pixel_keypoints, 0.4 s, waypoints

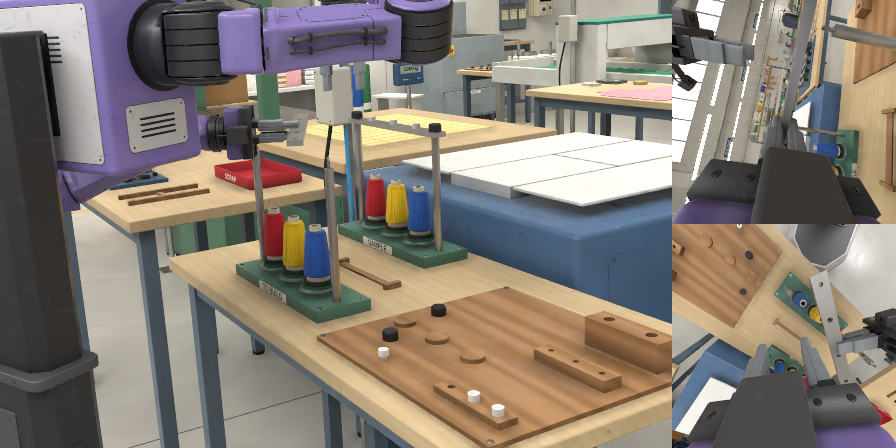R 13 -243 1516, 6 97 24, -97 1 22, 46. L -80 -173 1622, 99 -3 -11, 6 97 25, 10. Base. Camera 534, -6 -97 -25

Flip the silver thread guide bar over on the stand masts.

R458201575480298578445301570 L393362500457367499455350500 B500500500
